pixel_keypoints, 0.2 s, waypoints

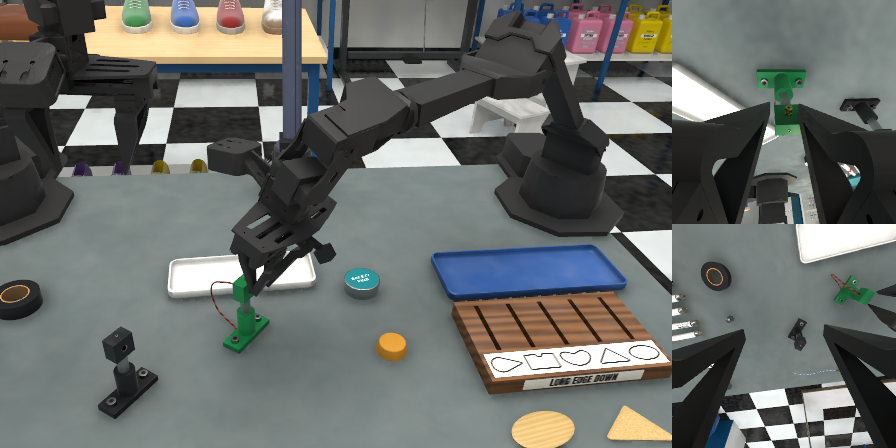R -250 -62 588, -5 85 53, 100 2 5, 66. L -88 66 670, -40 73 56, -48 35 -80, 23. Camera 514, 5 -84 -54

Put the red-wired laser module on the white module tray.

R231231500212407500298410500 L458475506410601504432577504
